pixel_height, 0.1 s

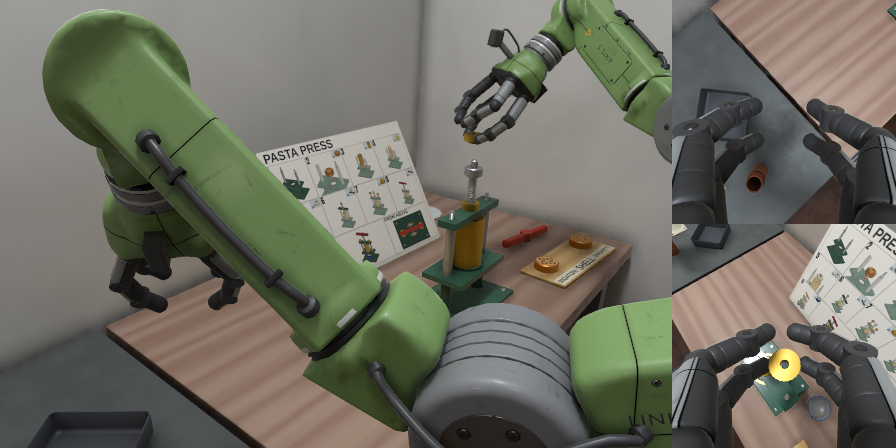R 224 204 907, -70 70 -14, -20 0 98, 9, tips 19 -14 144, 18 10 143, -18 21 146, -18 -20 146. L -147 262 473, -5 86 51, 100 0 9, 38, tips 18 27 147, 18 -27 146, -18 -27 146, -18 27 146. Base. Camera 522, 0 39 92, 100 0 0

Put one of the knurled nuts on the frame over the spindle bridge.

R483143287499489500499t500500500i500500500m500490497r500510497 L188283260500500500501i500500500m500500500r500500500 B500500500
